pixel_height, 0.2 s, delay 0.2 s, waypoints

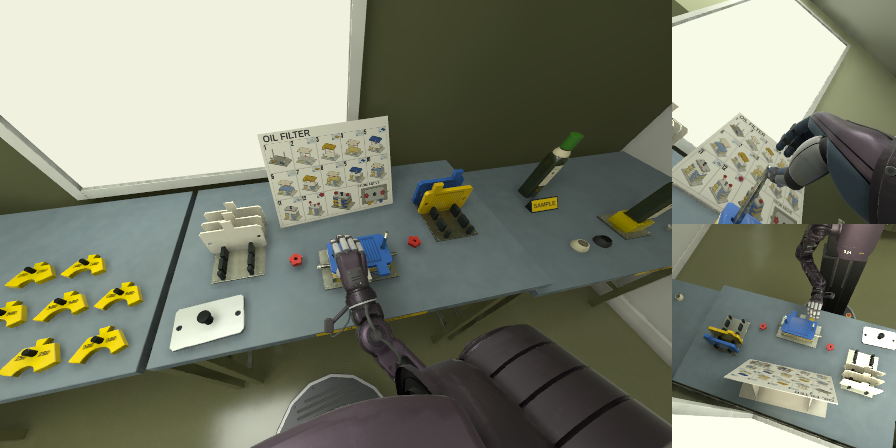R -1 448 299, -29 39 87, -10 -92 38, 23, tips 13 21 105, 18 57 105, 3 57 105, -11 57 102, -23 59 92. Base. Head -20 50. Camera 601, 0 77 64, 100 0 0

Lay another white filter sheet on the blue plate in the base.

R298241153477486506501t500500500i500500500m500501499r500500500 B500500500 E503500
